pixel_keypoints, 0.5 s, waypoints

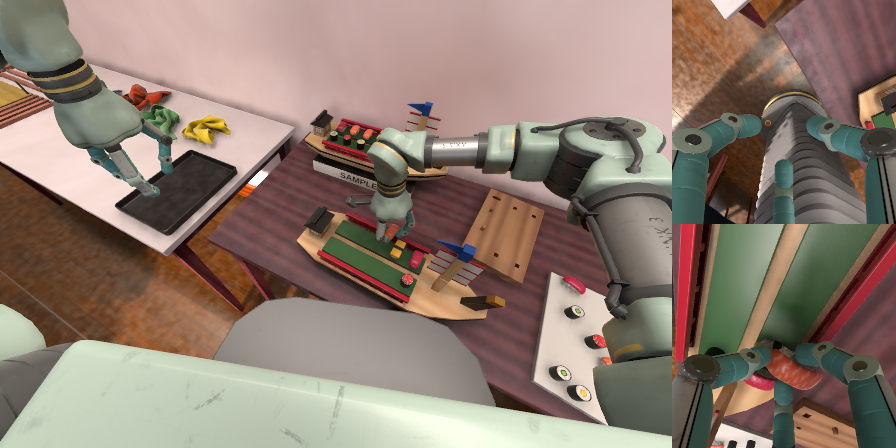R 141 24 634, 14 67 73, 58 -66 48, 25, tips 0 -21 146, 18 10 147, -18 10 147. L -332 -83 434, 0 59 81, 52 -69 50, 46, tips 0 31 146, 27 -16 147, -27 -16 147. Base. Camera 662, 0 -59 -81

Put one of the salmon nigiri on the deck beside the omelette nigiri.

R540471519539524524544513513t500503499i495498498m504498499 L262334502332413504296448498t500500500i500500500m500500500 B500500500
